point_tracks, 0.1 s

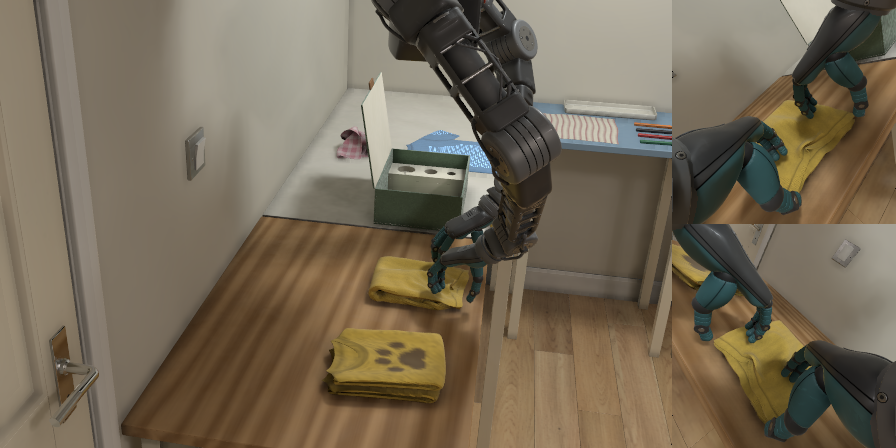R 279 91 1941, -11 90 42, -98 -2 -21, 66, tips 15 7 125, 21 87 126, 4 87 125, -13 88 122. L 259 144 1828, -9 87 48, 83 34 -45, 55, tips 15 -12 124, 21 -82 125, 4 -82 125, -13 -83 122. Base. Camera 965, 2 -90 -44
0: (465.7, 215.4, 1.891)
1: (474.2, 263.0, 1.949)
2: (438.9, 262.5, 1.932)
3: (0.015, 0.007, 0.125)
4: (0.021, 0.087, 0.126)
5: (0.004, 0.087, 0.125)
6: (-0.013, 0.088, 0.122)
10: (463.8, 242.0, 1.770)
11: (470.2, 296.1, 1.812)
12: (439.2, 283.2, 1.845)
13: (0.015, -0.012, 0.124)
14: (0.021, -0.082, 0.125)
15: (0.004, -0.082, 0.125)
16: (-0.013, -0.083, 0.122)
base: (0.000, 0.000, 0.000)

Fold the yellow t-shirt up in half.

0: (465.2, 219.5, 1.895)
1: (473.9, 266.7, 1.954)
2: (438.5, 266.4, 1.936)
3: (0.015, 0.006, 0.125)
10: (462.9, 246.7, 1.775)
11: (469.5, 300.7, 1.816)
12: (438.3, 287.6, 1.850)
13: (0.015, -0.011, 0.124)
